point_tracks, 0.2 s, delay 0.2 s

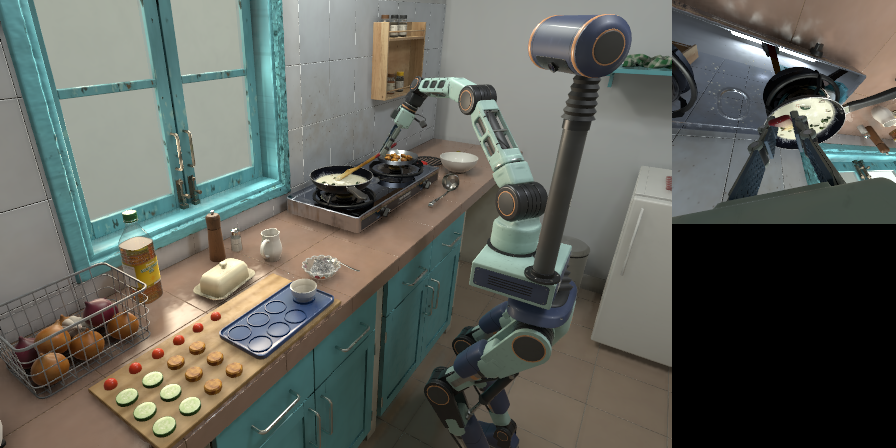R 200 -305 1806, -47 80 39, -4 42 -91, 25. Base. Camera 750, 0 -91 -42
0: (398.8, 123.1, 1.759)
1: (383.2, 147.5, 1.826)
2: (383.9, 150.3, 1.785)
base: (0.000, 0.000, 0.000)

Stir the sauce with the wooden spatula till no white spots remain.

0: (402.1, 127.2, 1.689)
1: (385.8, 153.1, 1.745)
2: (386.2, 154.5, 1.727)
